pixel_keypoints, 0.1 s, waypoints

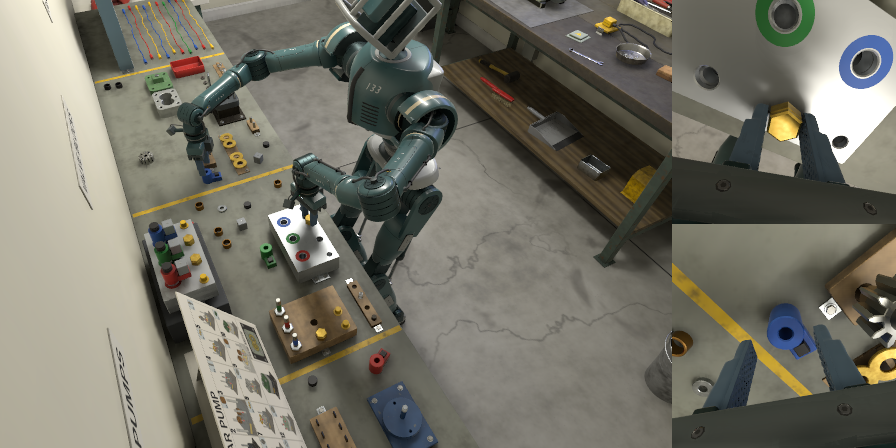R -441 -193 1621, 0 66 75, 3 -75 66, 52. L -80 -17 1460, 0 66 75, -65 -57 50, 29. Base. Camera 1160, 1 -66 -75

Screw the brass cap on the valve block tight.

R361370500366423500371402500 L471448500473486496473494504 B500500500
